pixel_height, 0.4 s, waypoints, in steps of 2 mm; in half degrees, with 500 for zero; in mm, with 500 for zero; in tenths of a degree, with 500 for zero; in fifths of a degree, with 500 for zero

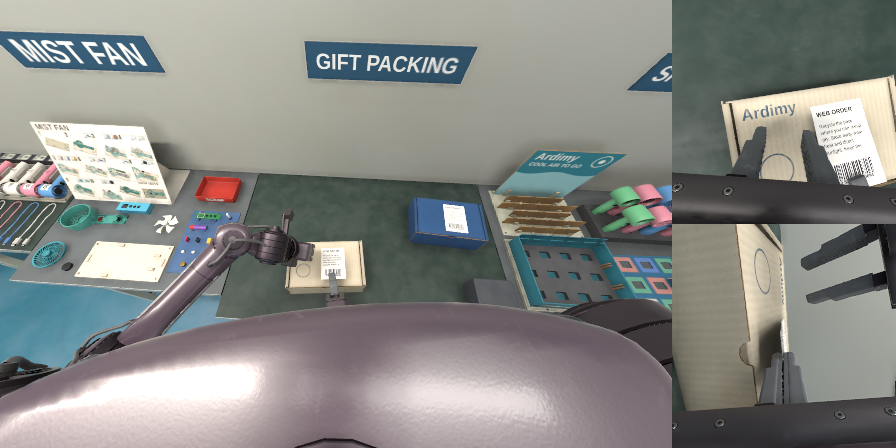R -11 675 196, -13 20 97, -3 -98 20, 0. L -98 645 271, 21 92 33, 96 -14 -23, 36. Base. Head -6 60. Camera 1579, 0 87 50, 100 0 0

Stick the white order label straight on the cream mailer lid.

R331277451500500500500 L303250467 B500500500 E500500
